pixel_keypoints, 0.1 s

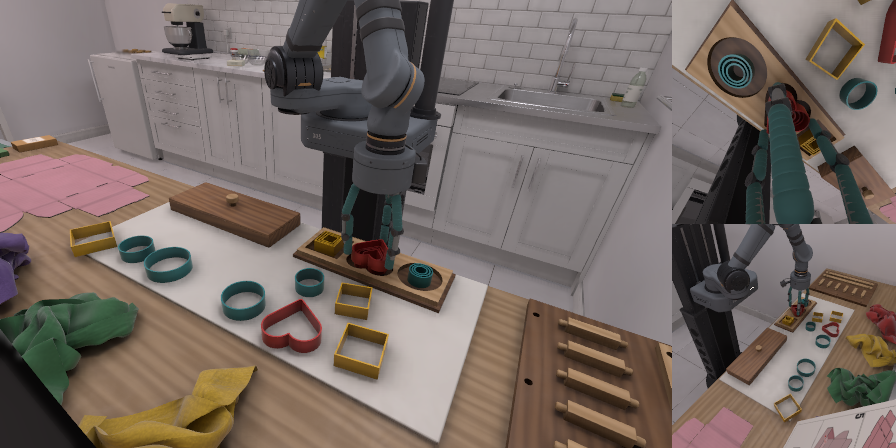R 72 47 690, -4 86 51, -49 43 -76, 82. Camera 437, 4 -86 -50

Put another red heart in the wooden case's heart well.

R543455504546521500525558507
